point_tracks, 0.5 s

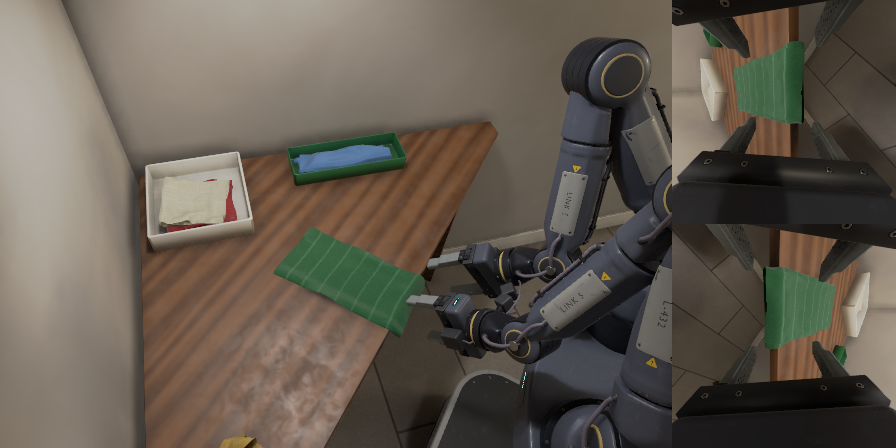R 224 109 973, -71 20 67, -61 -65 -45, 80. L 169 182 912, -59 4 81, 49 81 32, 80. Base. Camera 889, 4 -62 -78
0: (500.1, 268.1, 0.892)
1: (456.6, 290.8, 0.995)
2: (431.8, 261.2, 0.950)
10: (475.0, 326.5, 0.815)
11: (434.4, 336.9, 0.928)
12: (411.7, 298.1, 0.896)
base: (0.000, 0.000, 0.000)

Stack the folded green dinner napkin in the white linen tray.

0: (488.5, 275.8, 0.919)
1: (447.0, 296.7, 1.021)
2: (423.4, 269.3, 0.978)
10: (463.8, 330.7, 0.845)
11: (425.1, 338.8, 0.957)
12: (404.9, 304.2, 0.928)
